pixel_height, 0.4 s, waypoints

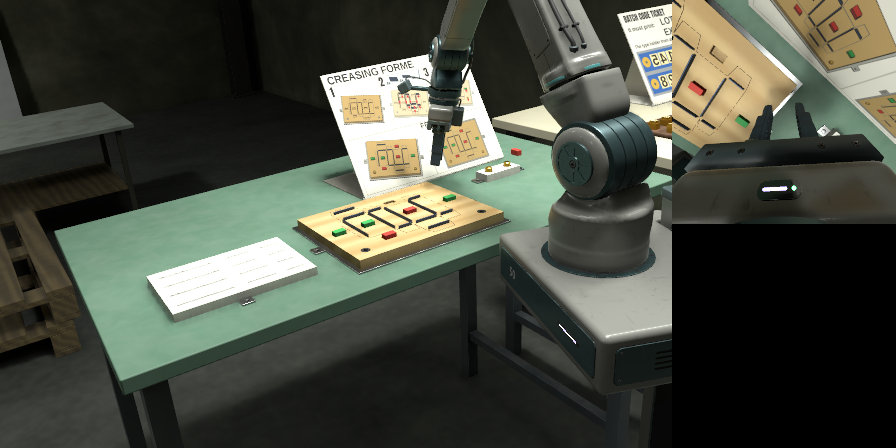R 180 430 1375, -15 99 2, 25 2 97, 32. Base. Camera 517, -4 38 92, 100 10 0

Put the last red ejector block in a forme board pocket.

R474142081503539506501 B500500500
